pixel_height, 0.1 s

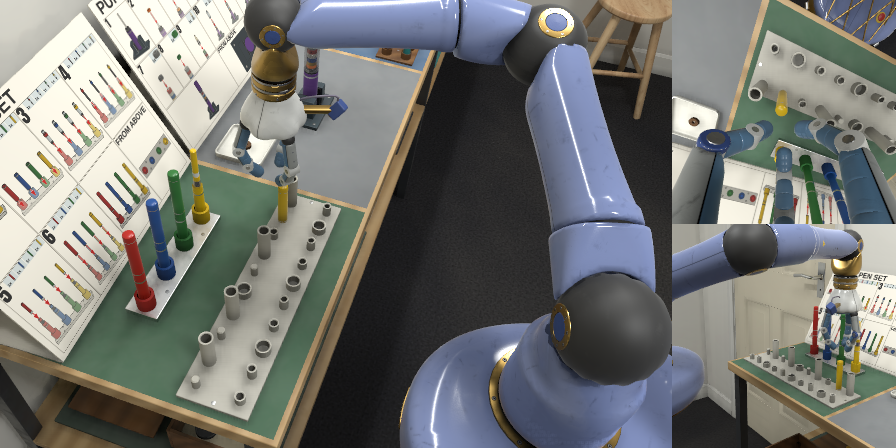R -46 672 693, -1 100 1, -42 0 -91, 27, tips 0 -22 147, 19 11 147, -18 11 146. Base. Camera 801, 6 75 66, 100 -7 0

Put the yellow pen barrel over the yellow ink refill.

R281176105501447499501t500500500i500500500m500501500
